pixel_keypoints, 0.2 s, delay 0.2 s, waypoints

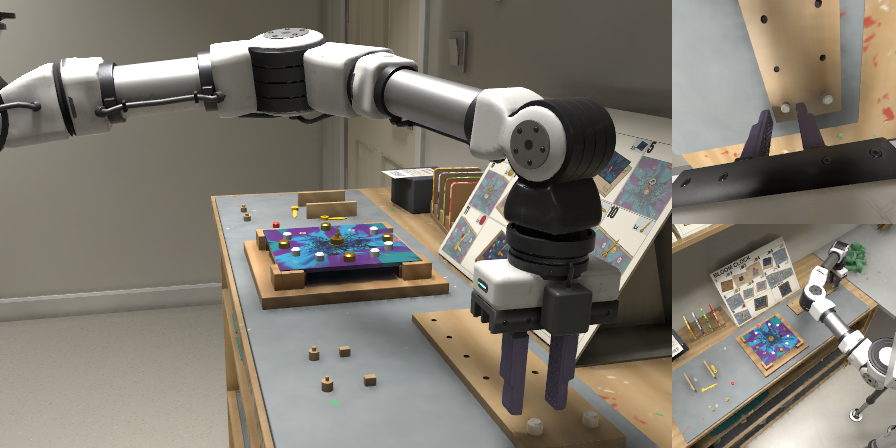R 174 150 598, -1 96 27, 98 -5 21, 31. Base. Camera 1182, 0 -96 -27

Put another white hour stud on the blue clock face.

R711560497674759497726750497 B500500500
